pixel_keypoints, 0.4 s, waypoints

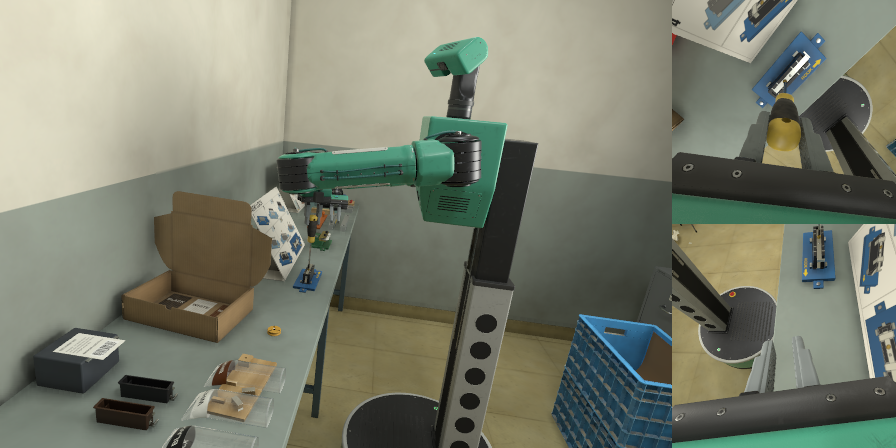R -4 -18 1773, -1 84 -54, -99 -7 -8, 19. L -84 -11 1449, -10 96 27, 90 -3 43, 31. Base. Camera 623, 9 -96 -27

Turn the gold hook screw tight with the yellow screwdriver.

R498459500 L480445502477492506475496495
